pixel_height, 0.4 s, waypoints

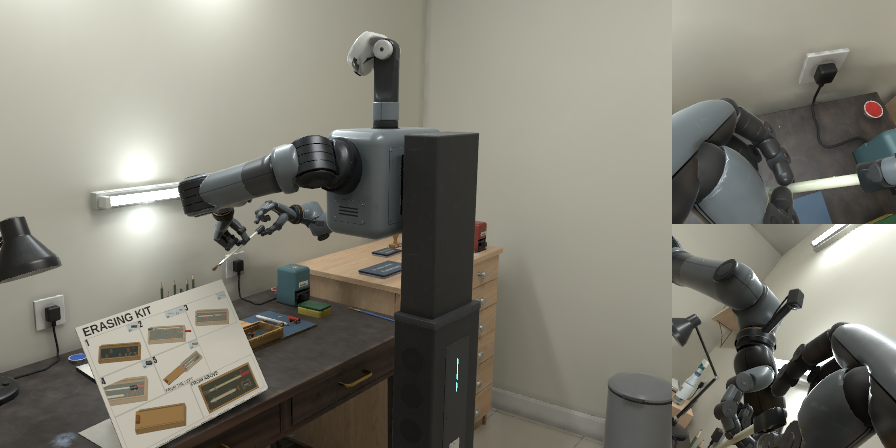R -236 397 2054, -64 52 -56, -43 -85 -30, 19, tips 17 22 123, 26 71 125, 6 43 75, -13 40 67. L -284 450 2006, 63 74 22, 71 -43 -56, 0, tips 17 -36 108, 24 -52 109, 6 -44 69, -13 -41 62. Base. Camera 696, 0 19 98, 100 0 0

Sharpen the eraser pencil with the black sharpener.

R260226296498502505496t500505500i500497500m500500500r500500500 L243244246500500500500t503493497i499508495m500500500r500500500 B500500500
